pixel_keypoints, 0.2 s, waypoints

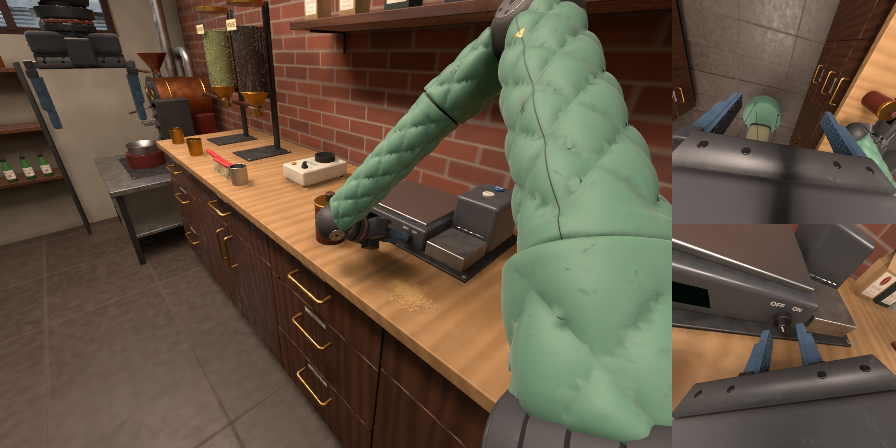R 169 38 843, 84 20 50, 53 -20 -82, 34. L -399 -183 526, 0 88 48, 77 -31 57, 110. Camera 1387, 0 -88 -48

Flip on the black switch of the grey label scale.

R530508508557523508571518508 L238215500308332500217345500
